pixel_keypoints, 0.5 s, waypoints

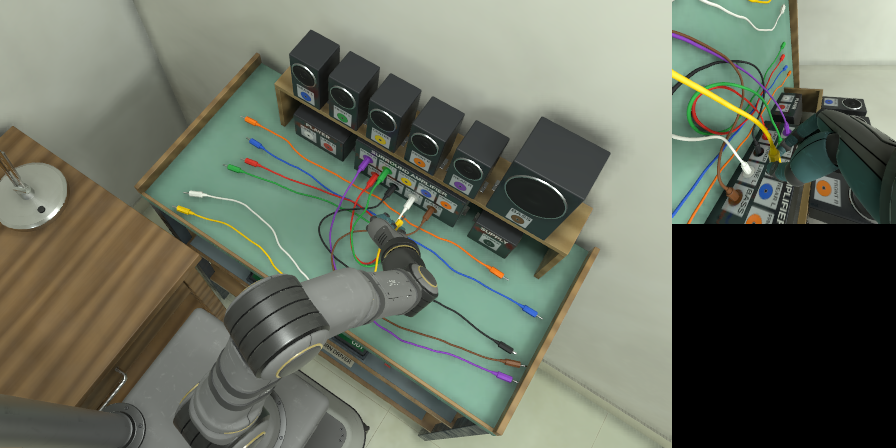R 109 4 1025, 43 -19 88, -73 -65 21, 3, tips 12 27 104, 14 48 105, 6 38 54. Base. Camera 1062, 0 -38 -92

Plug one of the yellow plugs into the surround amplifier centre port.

R541481553560462552553455550t502508498i501493498m500500500 B500500500
